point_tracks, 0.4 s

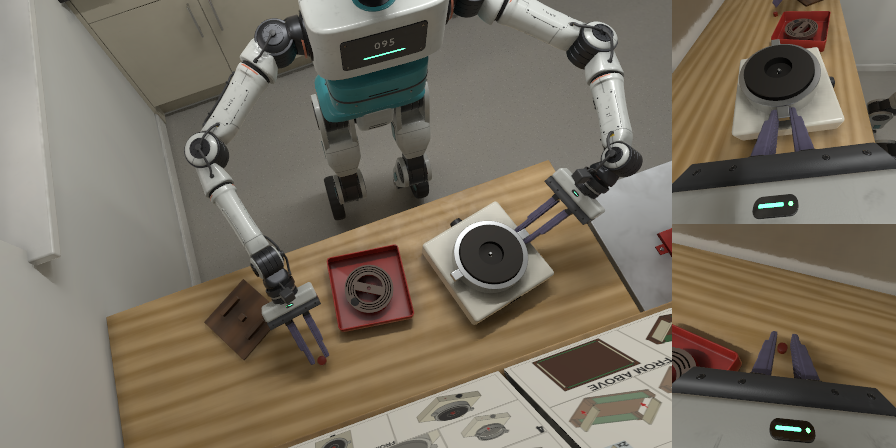R -44 312 1100, 43 87 23, -89 46 -7, 26. L 458 23 1115, -56 61 56, -50 -79 36, 21. Base. Camera 1181, -10 -36 -93
0: (294.0, 312.1, 1.072)
1: (325.2, 349.0, 1.102)
2: (308.2, 358.1, 1.099)
10: (565.6, 200.9, 1.048)
11: (518.6, 225.9, 1.123)
12: (529.7, 239.4, 1.108)
base: (0.000, 0.000, 0.000)

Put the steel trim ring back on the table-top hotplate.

0: (294.0, 312.1, 1.072)
1: (325.2, 349.0, 1.102)
2: (308.3, 358.1, 1.099)
10: (564.9, 200.7, 1.050)
11: (515.9, 223.0, 1.128)
12: (531.5, 242.0, 1.107)
